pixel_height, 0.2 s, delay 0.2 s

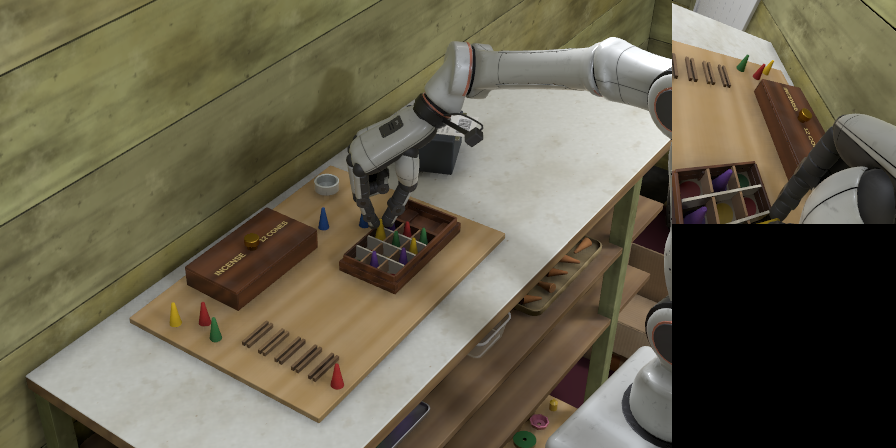R 53 1104 1522, -4 100 -1, -99 -4 -17, 0, tips 21 54 176, 23 77 178, 9 64 89, -14 61 80, -31 59 72. Camera 1182, -1 59 81, 100 2 0

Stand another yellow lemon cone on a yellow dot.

R379220070500500500500t502512496i502489496m500500500r500500500l501500500
